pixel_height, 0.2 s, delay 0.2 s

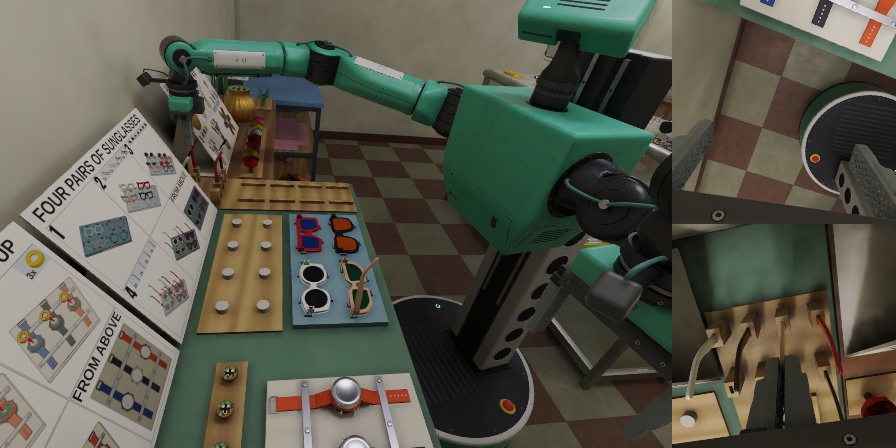R -348 387 891, -1 100 1, -12 -1 99, 3. L 292 301 216, 0 100 0, -30 0 95, 110. Base. Camera 524, 6 57 82, 99 -11 0

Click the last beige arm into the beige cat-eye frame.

R184101238500500500497 L582367223500500500500
